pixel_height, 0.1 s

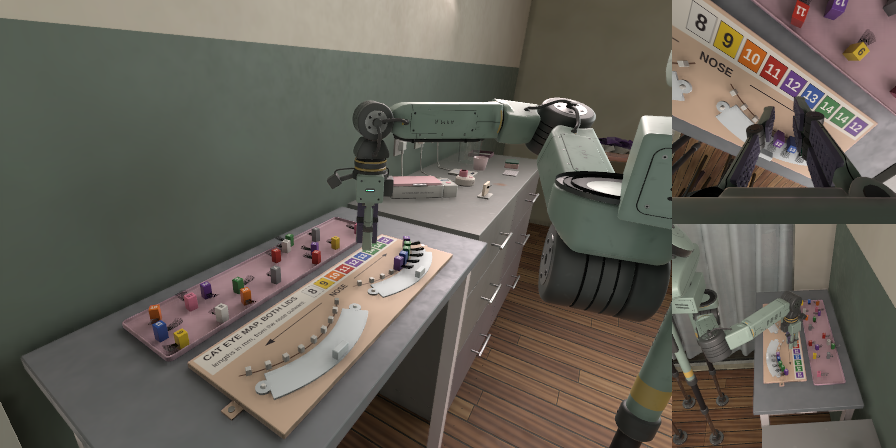R 69 324 705, 0 100 0, 5 0 100, 24. Base. Camera 391, 0 38 92, 100 -1 0

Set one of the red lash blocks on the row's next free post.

R356236067500546500500 B500500500
